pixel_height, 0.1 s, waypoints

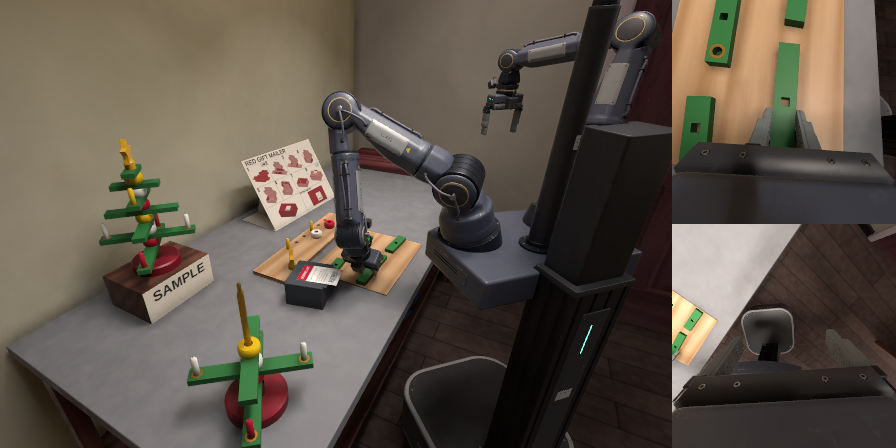R 571 280 1267, 0 100 0, 96 0 28, 110. L 97 632 926, 28 82 50, 87 0 -49, 29. Base. Camera 656, -1 45 89, 100 1 0

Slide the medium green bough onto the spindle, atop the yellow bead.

R498129376500500500500 L368262052500501500471 B500500500
